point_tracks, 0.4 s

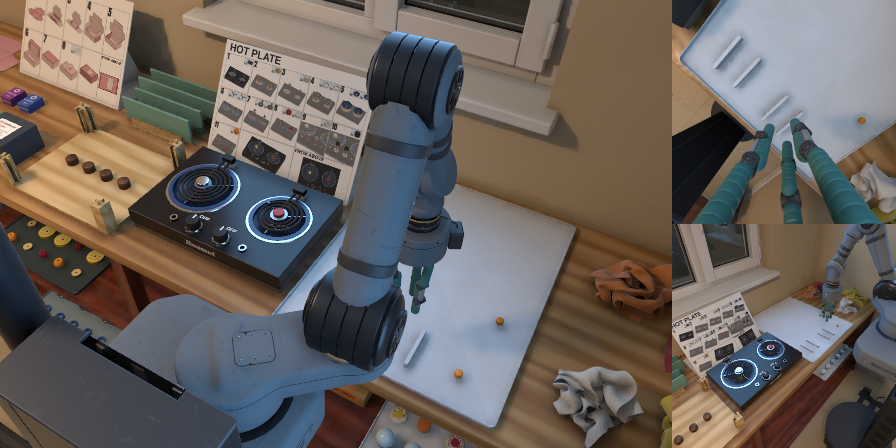R 130 133 1072, -1 71 70, 50 -61 62, 30. Base. Camera 982, 1 -71 -70
0: (414.0, 251.6, 0.988)
1: (401.2, 306.3, 1.057)
2: (413.1, 287.3, 1.088)
base: (0.000, 0.000, 0.000)

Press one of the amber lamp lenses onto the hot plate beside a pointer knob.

0: (415.9, 252.6, 0.987)
1: (402.8, 307.1, 1.056)
2: (414.8, 288.1, 1.087)
base: (0.000, -0.032, 0.000)
